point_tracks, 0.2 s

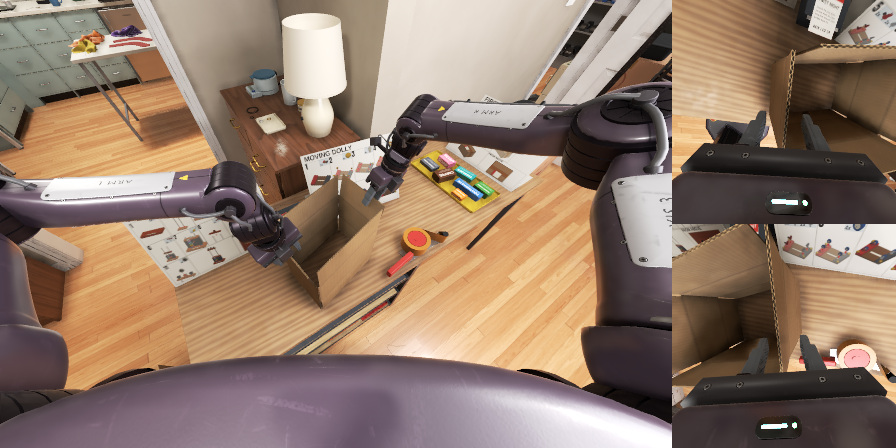R 111 -79 692, -31 58 75, 73 -36 58, 45. L -127 80 596, 10 40 91, 74 -65 20, 50. Base. Head 0 54. Camera 812, 0 -58 -81
0: (390.1, 167.7, 0.601)
1: (364.1, 200.7, 0.673)
2: (377.5, 194.5, 0.711)
10: (270.8, 237.4, 0.487)
11: (297.4, 244.1, 0.603)
12: (276.8, 261.9, 0.589)
base: (0.000, 0.000, 0.000)
head: (0.002, 0.944)

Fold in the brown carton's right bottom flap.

0: (390.2, 169.2, 0.604)
1: (364.2, 201.9, 0.676)
2: (377.5, 195.6, 0.714)
10: (271.1, 239.3, 0.490)
11: (297.6, 245.5, 0.606)
12: (277.1, 263.2, 0.592)
head: (-0.001, 0.943)
